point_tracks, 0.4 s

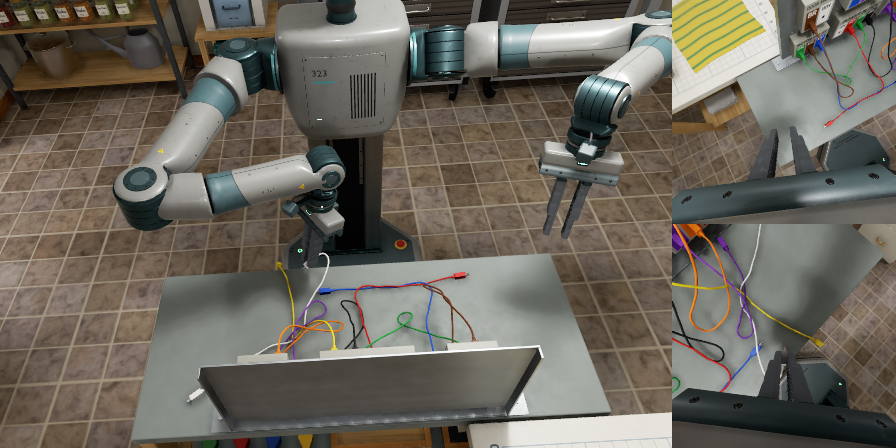R -61 80 1160, -15 74 66, -59 -60 54, 11. L 430 10 976, -5 84 55, -95 -20 23, 22. Base. Camera 1002, -5 -64 -77
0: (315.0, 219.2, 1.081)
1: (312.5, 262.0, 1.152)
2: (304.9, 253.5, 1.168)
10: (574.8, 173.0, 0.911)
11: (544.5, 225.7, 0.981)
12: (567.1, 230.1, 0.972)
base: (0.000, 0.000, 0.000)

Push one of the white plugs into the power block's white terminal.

0: (317.5, 218.0, 1.079)
1: (313.7, 259.4, 1.153)
2: (308.7, 254.0, 1.163)
10: (574.3, 172.7, 0.911)
11: (544.0, 225.5, 0.981)
12: (566.6, 229.9, 0.972)
